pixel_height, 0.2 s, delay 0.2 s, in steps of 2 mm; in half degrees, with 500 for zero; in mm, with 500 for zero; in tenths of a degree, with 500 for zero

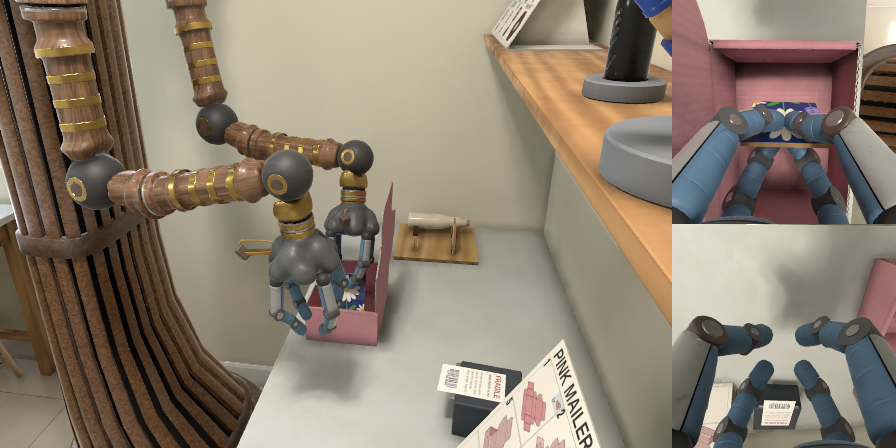R -49 554 833, 12 99 5, 81 -12 57, 40, tips 0 -30 179, 29 0 179, 0 30 179, -30 0 179. L 17 623 1091, -7 94 -34, -81 -25 -52, 8, tips 0 13 178, 13 1 178, -1 -14 178, -14 -1 178. Base. Camera 1490, -1 40 92, 100 2 0

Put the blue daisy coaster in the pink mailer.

R314318468500500500501t500500500i500500500m500500500r500500500 L347297414496500499492t499494496i493496496m504507496r507504496 B500500500
